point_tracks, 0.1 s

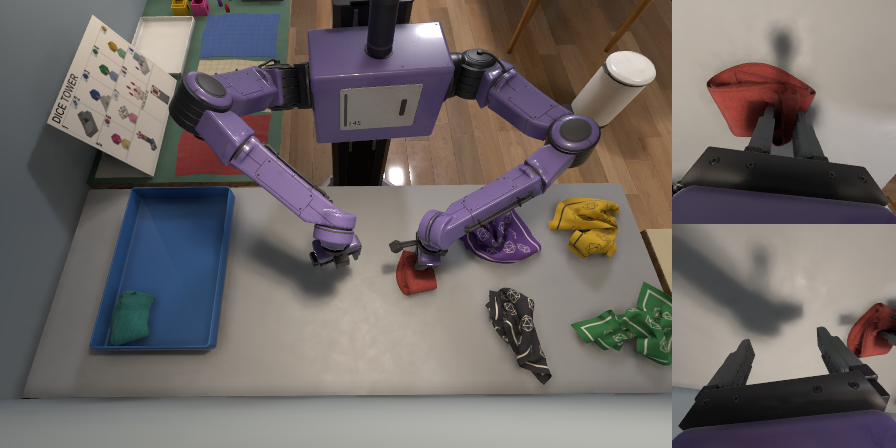R 0 92 888, 1 42 91, 93 -35 15, 88. L 233 100 986, 1 42 91, 6 -91 42, 28. Base. Camera 1757, -1 -42 -91
0: (334.4, 241.9, 0.779)
1: (314.9, 267.6, 0.880)
2: (355.0, 251.9, 0.896)
10: (428.8, 243.1, 0.877)
11: (418.4, 250.9, 0.996)
12: (419.2, 267.4, 0.976)
base: (0.000, 0.000, 0.000)

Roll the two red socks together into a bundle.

0: (334.5, 241.7, 0.779)
1: (315.0, 267.5, 0.880)
2: (355.1, 251.8, 0.896)
10: (428.7, 231.6, 0.889)
11: (418.5, 240.0, 1.009)
12: (419.3, 257.5, 0.987)
